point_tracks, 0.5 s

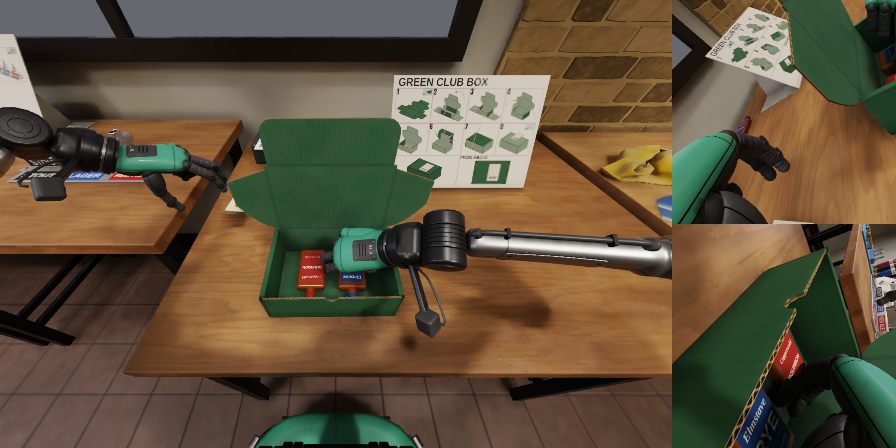R 31 82 468, 0 23 97, -100 1 0, 57, tips 15 9 125, 24 81 125, 6 81 125, -10 43 56, -22 42 51. L -283 -60 467, 18 50 85, -87 48 -10, 80, tips 15 1 124, 24 -94 125, 6 -95 125, -10 -40 66, -21 -39 60. Base. Head 0 34. Camera 434, 0 -68 -73
0: (354.9, 257.4, 0.351)
1: (368.1, 261.9, 0.468)
2: (331.4, 262.2, 0.468)
3: (0.015, 0.009, 0.125)
4: (0.024, 0.081, 0.125)
5: (0.006, 0.081, 0.125)
6: (-0.010, 0.043, 0.056)
7: (-0.022, 0.042, 0.051)
10: (148.5, 149.4, 0.366)
11: (177.0, 205.6, 0.463)
12: (221.6, 183.0, 0.472)
13: (0.015, 0.001, 0.124)
14: (0.024, -0.094, 0.125)
15: (0.006, -0.095, 0.125)
16: (-0.010, -0.040, 0.066)
17: (-0.021, -0.039, 0.060)
base: (0.000, 0.000, 0.000)
head: (0.000, 0.601)

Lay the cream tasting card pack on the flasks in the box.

0: (395.7, 204.5, 0.273)
1: (400.5, 233.1, 0.388)
2: (348.5, 226.9, 0.387)
3: (0.015, 0.004, 0.125)
4: (0.024, 0.090, 0.125)
5: (0.006, 0.089, 0.125)
6: (-0.010, 0.040, 0.062)
7: (-0.021, 0.040, 0.056)
10: (191.5, 156.9, 0.445)
11: (207.4, 187.4, 0.562)
12: (244.3, 182.8, 0.554)
13: (0.015, -0.001, 0.124)
14: (0.024, -0.092, 0.125)
15: (0.006, -0.093, 0.125)
16: (-0.010, -0.040, 0.067)
17: (-0.020, -0.039, 0.060)
